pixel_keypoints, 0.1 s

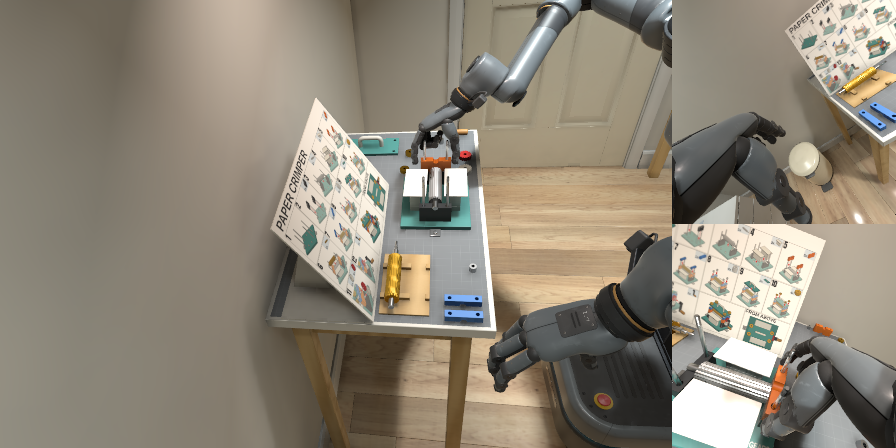R 241 -161 1166, 8 89 45, -95 -7 31, 53, tips 17 0 123, 28 93 125, 6 45 71, -13 40 65. L 276 184 641, 14 71 69, 99 -4 -16, 96, tips 17 13 122, 29 -106 123, 6 -107 125, -18 -107 121. Base. Camera 1609, -14 -71 -69

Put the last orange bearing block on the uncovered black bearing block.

R598313495613388494580386496t500500500i500500500m500499503r500500502 L721625500 B500500500
